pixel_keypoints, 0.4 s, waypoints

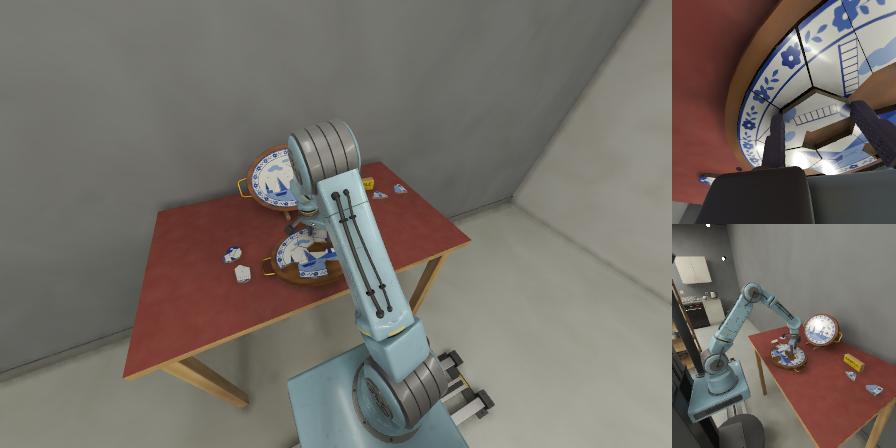R -89 30 810, 1 72 69, 91 29 -31, 65. Base. Camera 626, 0 -72 -69

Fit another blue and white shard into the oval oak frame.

R472473505466507502483516507 B500500500
